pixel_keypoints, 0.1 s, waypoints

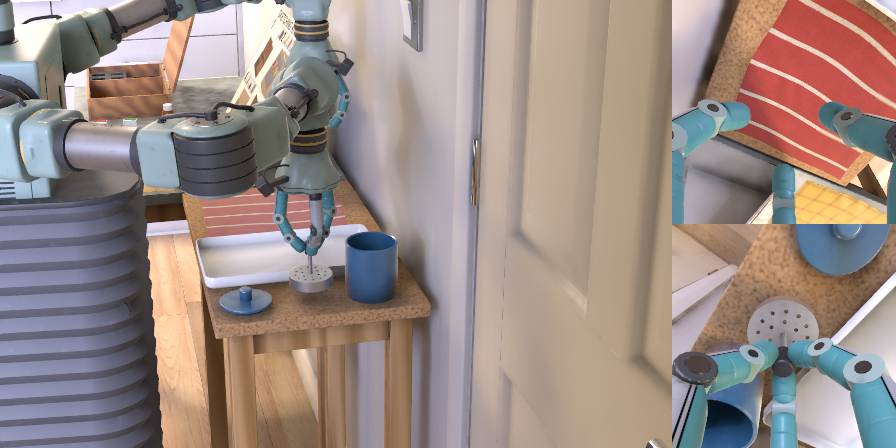R -40 29 1673, 1 93 37, -31 -35 88, 10, tips 0 -13 146, 11 6 146, -12 7 146. L -40 -181 1981, 1 93 37, -33 36 -87, 55, tips 0 36 147, 30 -18 146, -31 -18 147. Base. Camera 732, -1 -93 -37

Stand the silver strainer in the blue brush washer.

R470368489474488492470480487t500510495i488493493m512493493 L475247500469354501483339499t500499500i501500500m500500500 B500500500
